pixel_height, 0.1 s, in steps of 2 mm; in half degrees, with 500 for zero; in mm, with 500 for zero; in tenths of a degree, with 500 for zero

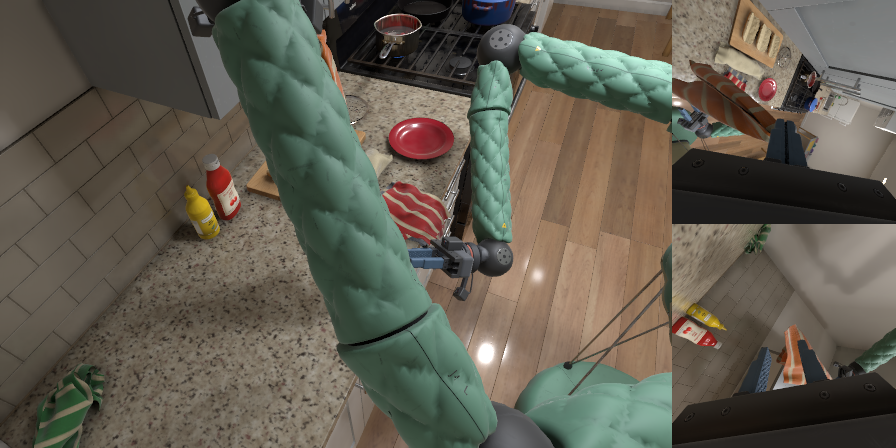R 96 775 543, -94 -31 -17, 30 -46 -83, 38. L -65 287 580, 17 65 74, 14 -76 63, 2. Base. Camera 1366, -6 76 64, 100 8 0

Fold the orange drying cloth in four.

R401257299 L305035539500500500499 B500500500
